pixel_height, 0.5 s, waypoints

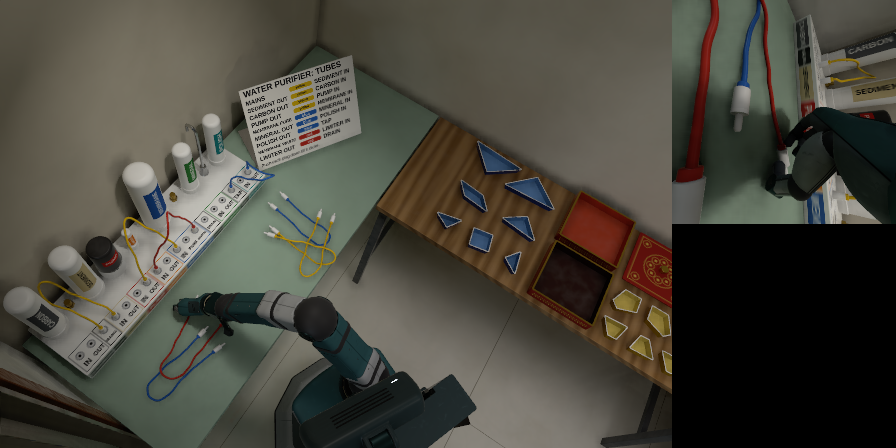R -265 1580 503, -8 87 49, -99 0 -15, 15, tips 17 26 107, 17 68 107, 6 44 74. Base. Camera 1580, 10 89 45, 99 -11 0

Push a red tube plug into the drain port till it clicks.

R193302000500500500492t501505500i501494500m500500499 B500500500
